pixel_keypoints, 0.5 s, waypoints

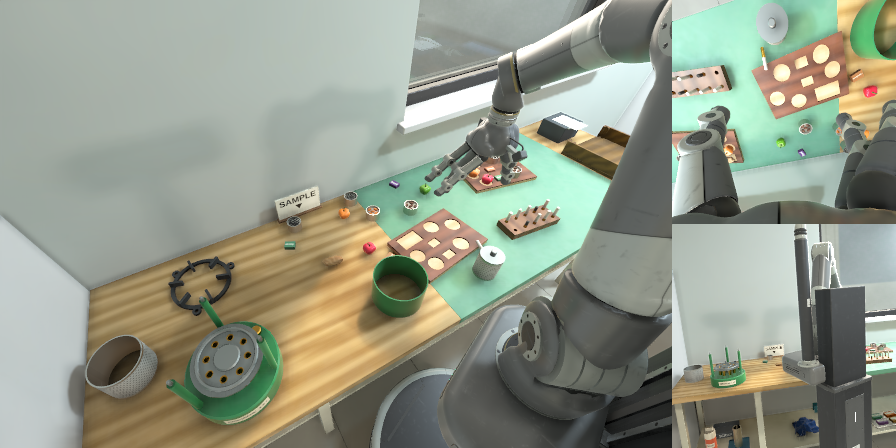R 379 -114 818, 2 70 72, -98 15 -12, 150, tips 0 -88 177, 30 124 157, 0 85 179, -30 124 157. Camera 767, -4 -69 -72

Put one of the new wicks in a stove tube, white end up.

R656395521667451500617448539t500516499i500500500m500478500r500500500
